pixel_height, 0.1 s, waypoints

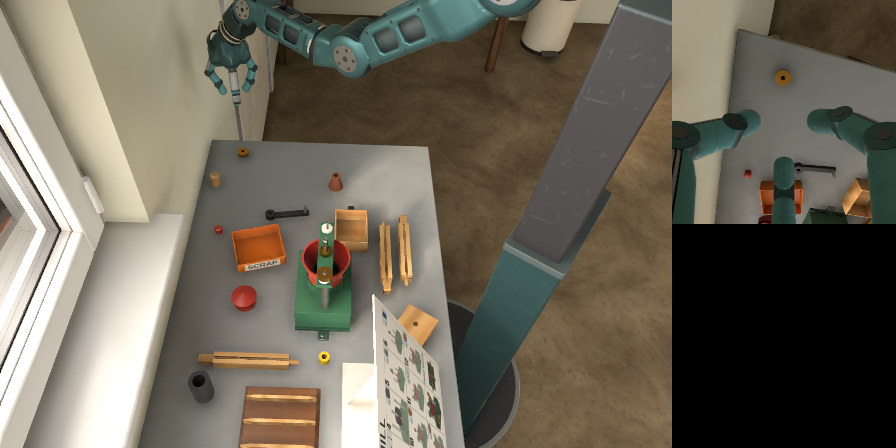R -221 832 1079, 0 100 0, 96 0 -29, 44, tips 0 -30 152, 26 15 152, -26 15 152. Base. Camera 1042, 2 78 63, 100 -3 0

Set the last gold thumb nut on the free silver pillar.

R237114139500499500500t500501500i499500500m501500500 B500500500
